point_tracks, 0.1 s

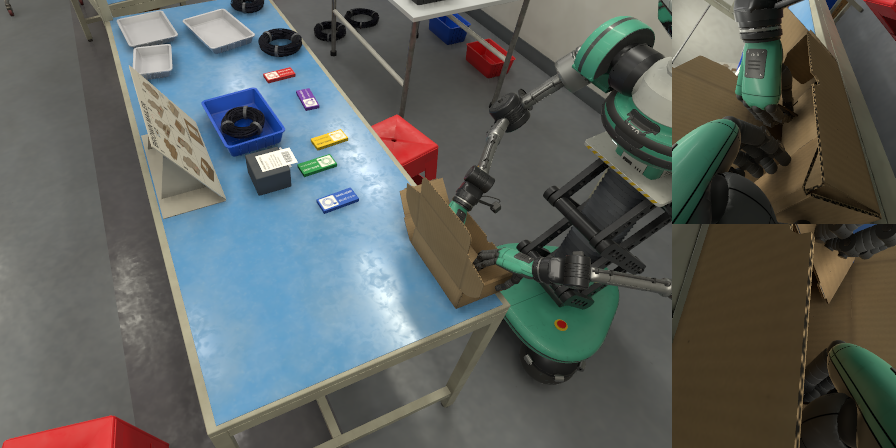R 268 56 1309, -62 47 63, -10 74 -66, 0, tips 13 41 124, 17 53 124, 3 52 125, -12 51 121, -28 50 109. L 398 136 1186, -40 59 70, 57 76 -31, 52, tips 16 -16 125, 21 -83 126, 4 -83 125, -12 -87 122, -27 -88 109. Base. Camera 1794, 1 -65 -76
0: (463.2, 222.8, 1.234)
1: (429.5, 240.1, 1.316)
2: (429.8, 245.6, 1.302)
3: (0.013, 0.041, 0.124)
4: (0.017, 0.053, 0.124)
5: (0.003, 0.052, 0.125)
6: (-0.012, 0.051, 0.121)
7: (-0.028, 0.050, 0.109)
10: (522.2, 250.3, 1.102)
11: (499.6, 287.2, 1.175)
12: (480.7, 264.9, 1.197)
13: (0.016, -0.016, 0.125)
14: (0.021, -0.083, 0.126)
15: (0.004, -0.083, 0.125)
16: (-0.012, -0.087, 0.122)
17: (-0.027, -0.088, 0.109)
base: (0.000, 0.000, 0.000)

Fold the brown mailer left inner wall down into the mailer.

0: (461.3, 225.2, 1.242)
1: (428.4, 242.3, 1.325)
2: (428.6, 247.8, 1.312)
3: (0.021, 0.077, 0.104)
4: (0.020, 0.036, 0.116)
5: (0.004, 0.042, 0.120)
6: (-0.012, 0.047, 0.120)
7: (-0.027, 0.049, 0.109)
10: (515.0, 254.6, 1.107)
11: (489.0, 287.8, 1.182)
12: (477.2, 271.4, 1.201)
13: (0.016, -0.026, 0.124)
14: (0.020, -0.072, 0.124)
15: (0.004, -0.078, 0.125)
16: (-0.012, -0.081, 0.122)
17: (-0.027, -0.082, 0.109)
